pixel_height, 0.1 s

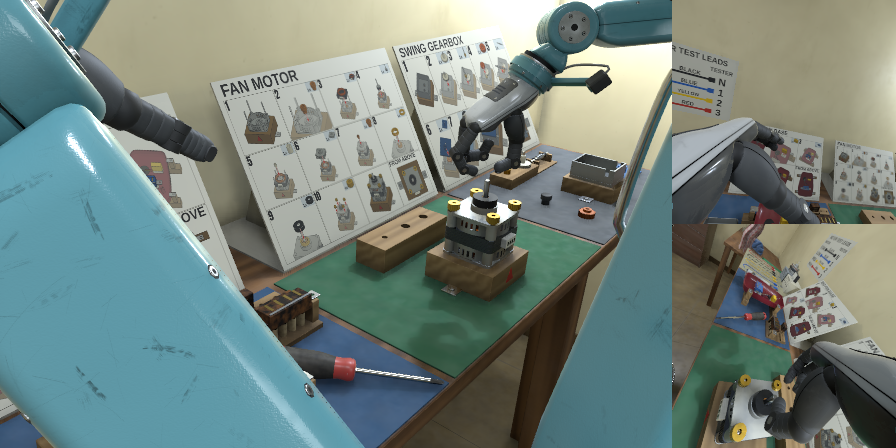R 217 324 837, 1 100 0, -96 1 -27, 14, tips 17 27 106, 17 67 108, 6 43 74. L -130 112 371, 33 50 80, 89 13 -44, 96, tips 15 12 123, 21 -106 124, 4 -106 125. Base. Camera 484, 1 43 90, 100 -2 0

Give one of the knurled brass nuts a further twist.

R473178156500455501499t500500500i500500500m500500500 L115118372 B500500500
